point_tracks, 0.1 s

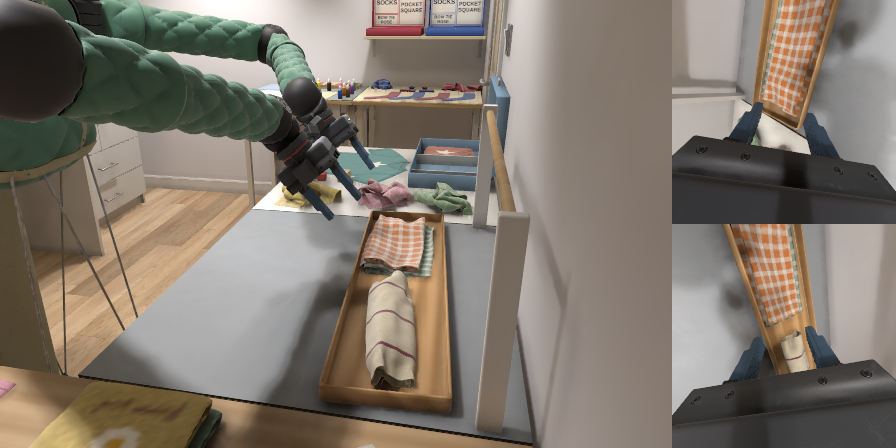R 11 -39 1027, 64 73 25, 75 -54 -38, 58. L 49 -115 1211, 59 80 7, -76 53 37, 58. Base. Camera 494, -1 -93 -38
0: (299.1, 155.0, 0.997)
1: (325.2, 213.8, 1.041)
2: (356.4, 191.1, 1.012)
10: (324.9, 128.7, 1.203)
11: (343.3, 181.8, 1.226)
12: (370.3, 162.1, 1.197)
base: (0.000, 0.000, 0.000)

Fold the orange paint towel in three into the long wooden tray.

0: (283.9, 139.4, 0.974)
1: (305.7, 202.3, 1.022)
2: (341.2, 179.8, 0.990)
10: (313.1, 115.2, 1.184)
11: (327.8, 170.9, 1.212)
12: (358.1, 151.3, 1.181)
